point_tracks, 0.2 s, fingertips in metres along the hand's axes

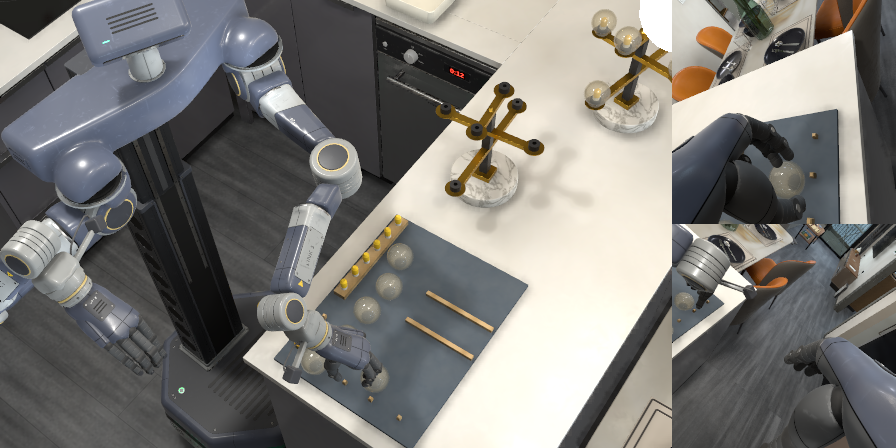R -339 193 1413, 8 59 80, 85 38 -37, 96, tips 15 -12 123, 21 106 124, 4 106 125, -13 107 122, -28 104 102. L 31 295 1638, 7 59 80, -99 -5 12, 38, tips 15 -20 125, 24 -73 126, 6 -74 125, -10 -40 67, -22 -39 60. Base. Camera 1614, -8 -59 -80
0: (109.9, 302.0, 1.317)
1: (104.8, 324.6, 1.434)
2: (158.0, 354.7, 1.392)
3 thumb: (0.015, -0.012, 0.123)
4 index: (0.021, 0.106, 0.124)
5 middle: (0.004, 0.106, 0.125)
6 ring: (-0.013, 0.107, 0.122)
7 little: (-0.028, 0.104, 0.102)
10: (347.3, 346.5, 1.541)
11: (336.0, 375.2, 1.641)
12: (365.9, 377.3, 1.634)
13 thumb: (0.015, -0.020, 0.125)
14 index: (0.024, -0.073, 0.126)
15 middle: (0.006, -0.074, 0.125)
16 ring: (-0.010, -0.040, 0.067)
17 little: (-0.022, -0.039, 0.060)
base: (0.000, 0.000, 0.000)

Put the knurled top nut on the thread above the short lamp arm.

0: (110.1, 302.5, 1.317)
1: (105.0, 325.1, 1.434)
2: (158.2, 355.2, 1.391)
10: (347.4, 347.0, 1.541)
11: (336.3, 375.7, 1.641)
12: (366.1, 377.8, 1.634)
13 thumb: (0.015, -0.021, 0.124)
16 ring: (-0.010, -0.040, 0.066)
17 little: (-0.021, -0.038, 0.059)
base: (-0.024, 0.004, 0.000)
